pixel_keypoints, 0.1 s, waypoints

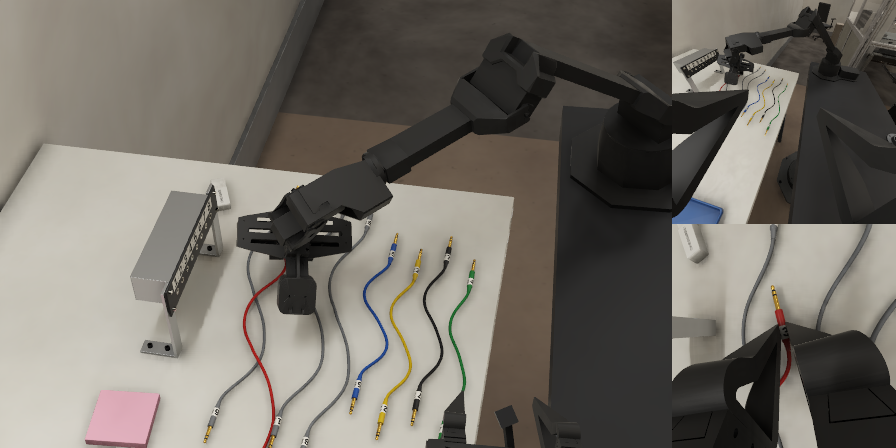R -69 39 1560, -16 28 95, 99 4 15, 6. L 150 170 1031, 0 -44 90, 99 9 4, 66. Camera 1130, -5 -72 -70

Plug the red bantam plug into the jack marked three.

R467459470439526462453524464 L679881500707780500615768500
